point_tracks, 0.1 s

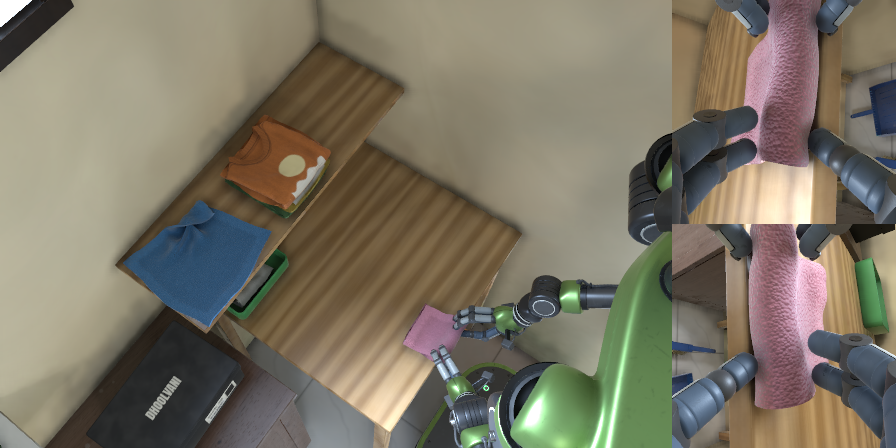R 315 258 1709, -89 21 41, -44 -63 -64, 32, tips 0 -25 145, 12 23 147, -12 25 146. L 262 327 1678, -27 -58 77, 44 63 64, 31, tips 0 24 146, 12 -25 147, -12 -24 147. Base. Camera 2493, -4 -44 -90
0: (509.2, 319.2, 1.660)
1: (464.8, 332.2, 1.725)
2: (458.0, 321.0, 1.692)
3: (0.000, -0.025, 0.145)
4: (0.012, 0.023, 0.147)
5: (-0.012, 0.025, 0.146)
10: (462.5, 394.8, 1.586)
11: (445.6, 362.2, 1.694)
12: (438.4, 351.5, 1.661)
13: (0.000, 0.024, 0.146)
14: (0.012, -0.025, 0.147)
15: (-0.012, -0.024, 0.147)
base: (0.000, 0.000, 0.000)

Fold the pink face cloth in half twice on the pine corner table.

0: (509.8, 320.0, 1.663)
1: (464.9, 332.0, 1.726)
2: (459.2, 322.7, 1.698)
3: (0.000, -0.020, 0.145)
4: (0.012, 0.017, 0.147)
5: (-0.012, 0.020, 0.147)
10: (463.1, 395.5, 1.589)
11: (445.6, 362.0, 1.694)
12: (439.8, 353.2, 1.668)
13: (0.000, 0.018, 0.146)
14: (0.012, -0.020, 0.147)
15: (-0.012, -0.019, 0.147)
